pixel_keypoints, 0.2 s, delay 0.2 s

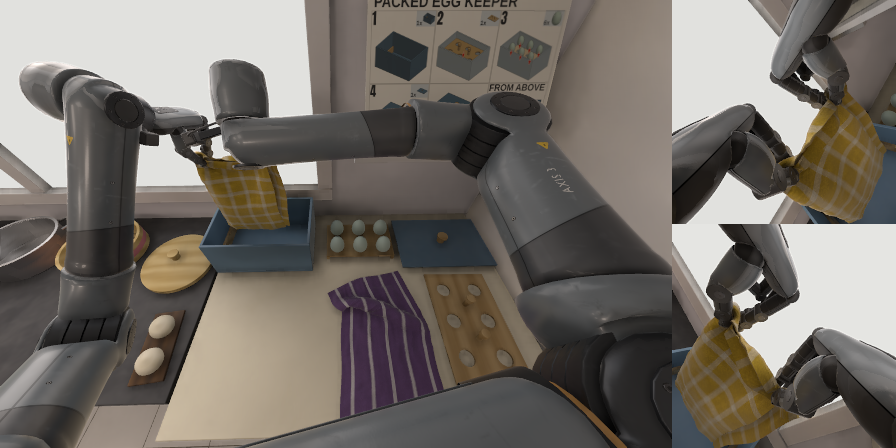R -193 -162 522, 1 47 88, -45 -79 42, 1, tips 15 31 124, 24 48 124, 6 48 125, -14 42 57. L -296 -159 515, 0 47 88, -42 80 -43, 0, tips 17 -27 123, 23 -44 122, 6 -43 123, -14 -43 56. Base. Camera 1456, 0 -67 -74

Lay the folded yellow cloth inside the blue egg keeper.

R395329501418401504417396498t503517495i499493497m500494497r500499500 L338328501t501491498i500503499m500502499r500501501 B500500500
